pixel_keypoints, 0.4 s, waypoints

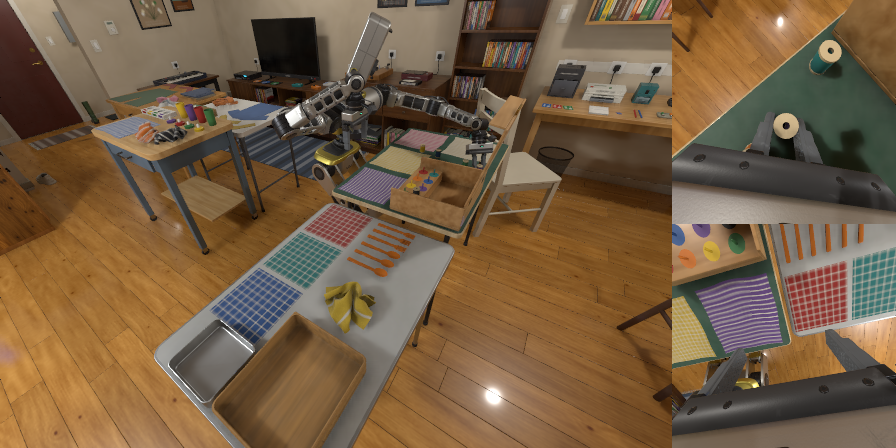R 77 -324 1086, 7 77 64, -58 55 -60, 110. L 696 -267 1366, 6 98 16, -100 5 4, 27. Base. Camera 728, -7 -77 -63

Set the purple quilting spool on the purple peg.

L643362472641401471645401472
